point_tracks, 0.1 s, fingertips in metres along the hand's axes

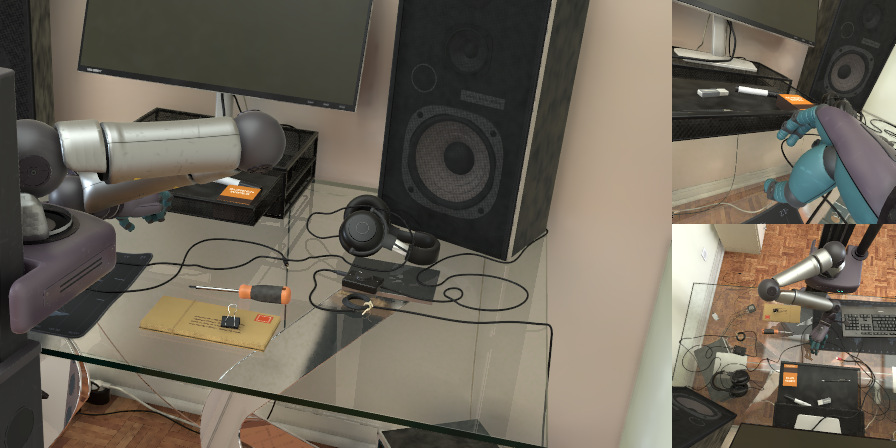R -376 -15 1781, 0 49 87, 79 -54 31, 52, tips 15 13 124, 24 80 125, 6 80 125, -10 40 66, -22 39 59. Camera 796, 9 -92 -39
0: (132.1, 183.2, 1.676)
1: (128.4, 225.4, 1.770)
2: (159.3, 205.9, 1.791)
3 thumb: (0.015, 0.013, 0.124)
4 index: (0.024, 0.080, 0.125)
5 middle: (0.006, 0.080, 0.125)
6 ring: (-0.010, 0.040, 0.066)
7 little: (-0.022, 0.039, 0.059)

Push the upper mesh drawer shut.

0: (120.2, 183.6, 1.701)
1: (121.1, 223.9, 1.799)
2: (152.2, 204.7, 1.815)
6 ring: (-0.010, 0.040, 0.065)
7 little: (-0.021, 0.039, 0.059)
